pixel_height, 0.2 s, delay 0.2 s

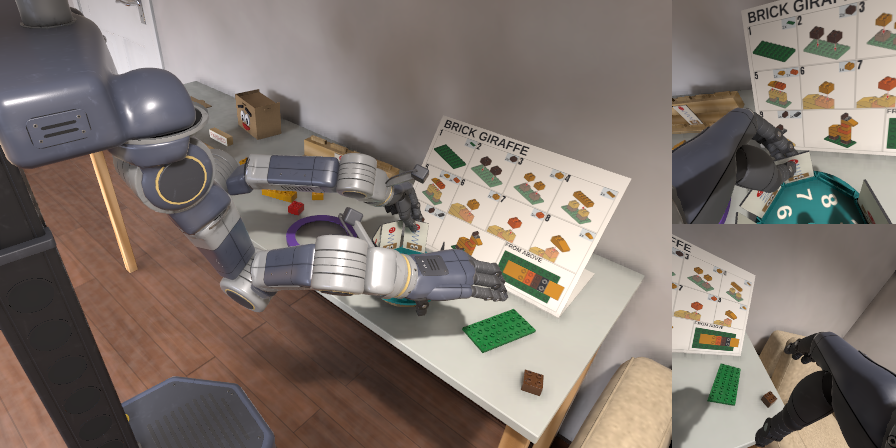R 191 511 537, 41 87 27, 88 -45 12, 96, tips 15 -12 123, 21 106 124, 4 106 125, -13 107 122, -28 104 102. L 172 590 834, 42 91 -3, -28 10 -95, 0, tips 15 -39 124, 25 -50 125, 6 -52 125, -10 -43 56, -22 -42 51. Camera 710, 1 58 82, 100 -1 0

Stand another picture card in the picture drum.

R455293198 L410223120501490500500t502484494i497508497m499508496r500500500l500500500
